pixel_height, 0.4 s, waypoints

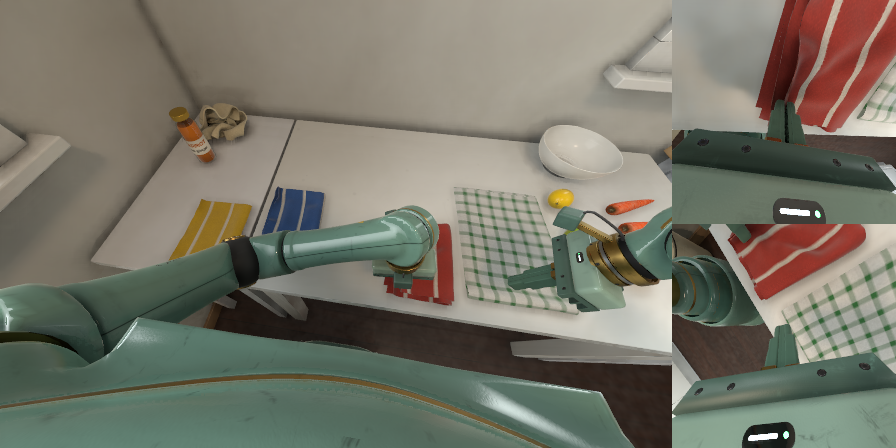R 336 413 114, -34 94 4, 45 12 89, 0. L 147 501 147, 21 98 -3, 97 -21 -14, 2. Base. Head 8 60. Camera 527, 0 87 50, 100 0 0

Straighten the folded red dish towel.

R517281115 L396277026502500510522 B500500500
